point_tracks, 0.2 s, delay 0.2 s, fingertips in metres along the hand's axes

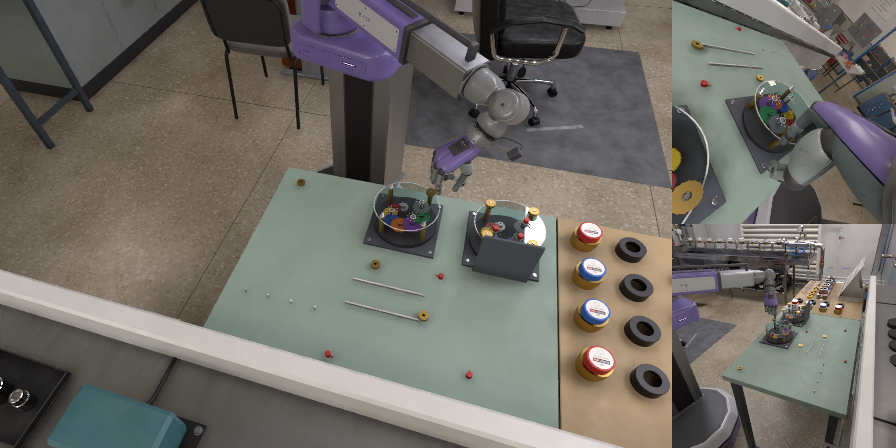R 264 -84 1041, 4 63 77, -97 20 -11, 12, tips 15 24 122, 15 66 122, 7 36 87, -9 32 79, -18 32 70. Base. Camera 852, -4 -63 -77
0: (454.1, 149.8, 0.948)
1: (451.7, 186.7, 1.042)
2: (439.1, 189.2, 1.039)
3 thumb: (0.015, 0.024, 0.122)
4 index: (0.015, 0.066, 0.122)
5 middle: (0.007, 0.036, 0.087)
6 ring: (-0.009, 0.032, 0.079)
7 little: (-0.018, 0.032, 0.070)
base: (0.000, 0.000, 0.000)

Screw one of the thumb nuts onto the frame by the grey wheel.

0: (450.1, 152.3, 0.943)
1: (449.6, 188.9, 1.038)
2: (433.7, 192.1, 1.034)
4 index: (0.015, 0.083, 0.123)
6 ring: (-0.009, 0.031, 0.078)
7 little: (-0.018, 0.033, 0.071)
